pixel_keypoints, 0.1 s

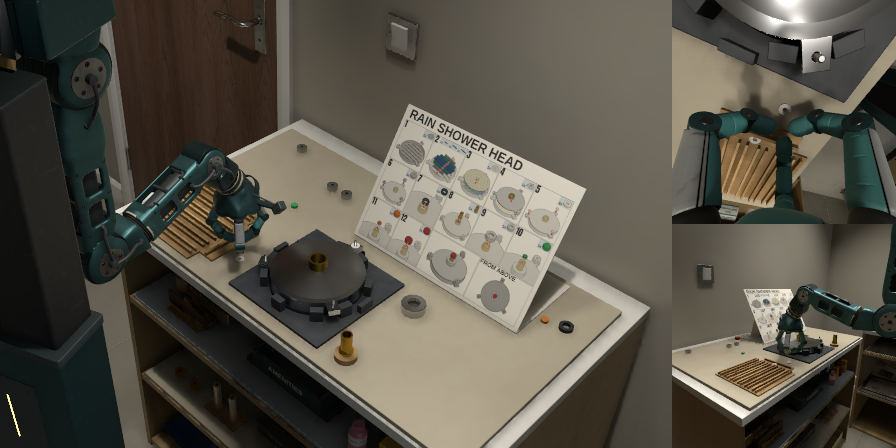R -199 41 1771, -4 79 61, -77 37 -52, 16, tips 0 -18 134, 13 7 134, -13 8 134. Base. Camera 1171, 3 -79 -61

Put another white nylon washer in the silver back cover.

R400462501412526503394539500t500497502i505503502m495503503 B500500500
